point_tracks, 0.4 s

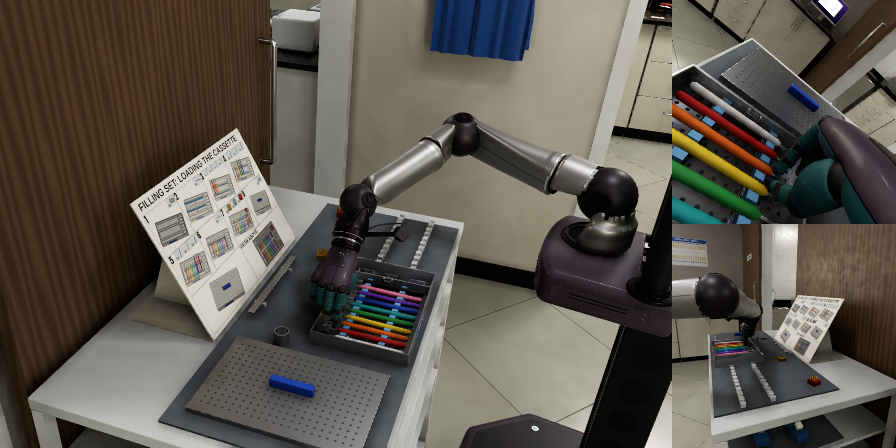R 2 185 1235, -11 94 32, -31 27 -91, 0, tips 15 36 124, 16 58 126, 6 43 74, -10 40 65, -21 39 59. Base. Camera 1646, 5 -87 -48
0: (342.8, 261.1, 1.197)
1: (337.5, 315.4, 1.244)
2: (334.4, 319.7, 1.226)
3: (0.015, 0.036, 0.124)
4: (0.016, 0.058, 0.126)
5: (0.006, 0.043, 0.074)
6: (-0.010, 0.040, 0.065)
7: (-0.021, 0.039, 0.059)
base: (0.000, 0.000, 0.000)

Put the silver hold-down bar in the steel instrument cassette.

0: (339.4, 264.9, 1.173)
1: (337.6, 313.2, 1.240)
2: (334.1, 319.4, 1.223)
3: (0.015, 0.035, 0.124)
4: (0.015, 0.059, 0.125)
7: (-0.021, 0.039, 0.058)
